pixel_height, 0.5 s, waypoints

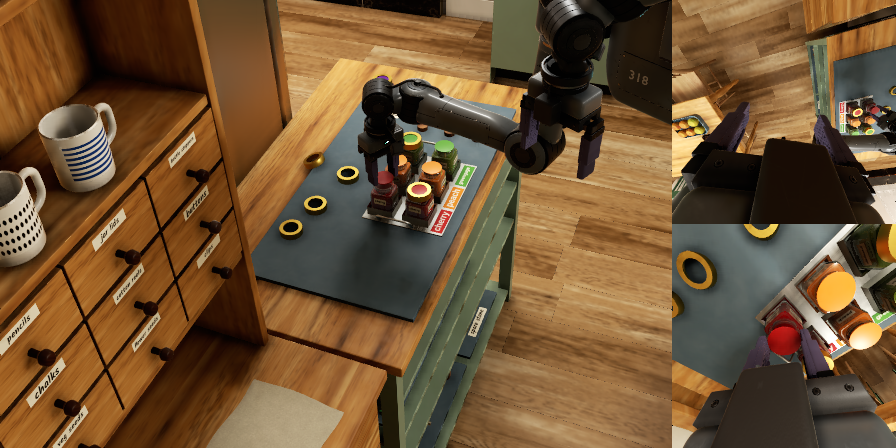R 9 1211 1492, 0 100 0, 84 0 54, 46. L 266 780 984, 0 100 0, -65 0 76, 94. Base. Camera 1333, -6 67 74, 100 8 0

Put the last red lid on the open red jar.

R382177109500500500490 L556152553 B500500500
